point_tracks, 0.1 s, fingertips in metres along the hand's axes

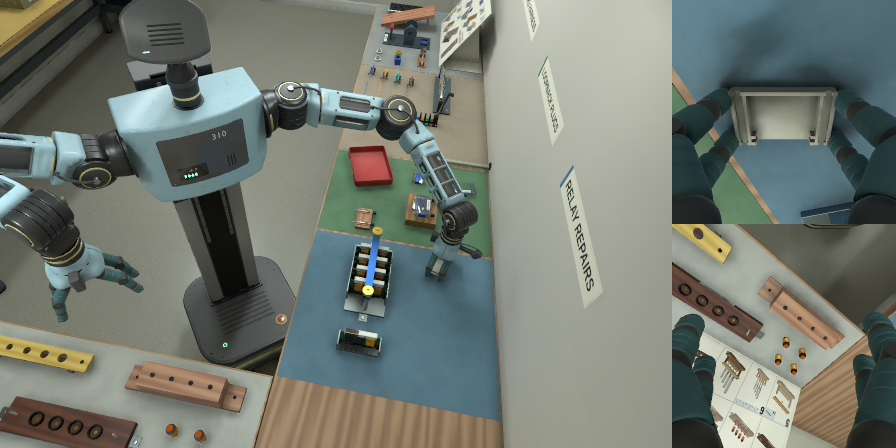R -443 130 795, -4 62 78, 88 -35 32, 112, tips 19 -66 131, 19 66 131, -19 66 131, -19 -66 131. L 302 119 1246, -4 62 78, -50 66 -56, 70, tips 19 42 131, 19 -44 131, -19 -44 131, -19 43 131. Base. Camera 1051, 4 -62 -78
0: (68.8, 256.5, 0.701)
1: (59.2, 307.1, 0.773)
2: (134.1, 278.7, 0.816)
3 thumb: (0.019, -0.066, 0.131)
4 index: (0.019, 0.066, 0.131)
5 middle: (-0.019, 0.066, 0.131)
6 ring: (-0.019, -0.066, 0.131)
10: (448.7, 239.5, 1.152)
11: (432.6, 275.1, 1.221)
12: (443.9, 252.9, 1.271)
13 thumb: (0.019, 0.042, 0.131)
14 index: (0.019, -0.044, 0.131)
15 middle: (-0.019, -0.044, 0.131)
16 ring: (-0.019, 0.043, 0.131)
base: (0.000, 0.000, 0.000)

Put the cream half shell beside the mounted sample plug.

0: (68.9, 256.5, 0.701)
1: (59.3, 307.0, 0.773)
2: (134.2, 278.6, 0.816)
10: (451.2, 233.9, 1.140)
11: (435.9, 268.4, 1.212)
12: (445.1, 249.7, 1.254)
13 thumb: (0.019, 0.026, 0.130)
14 index: (0.019, -0.019, 0.128)
15 middle: (-0.019, -0.019, 0.128)
16 ring: (-0.019, 0.020, 0.129)
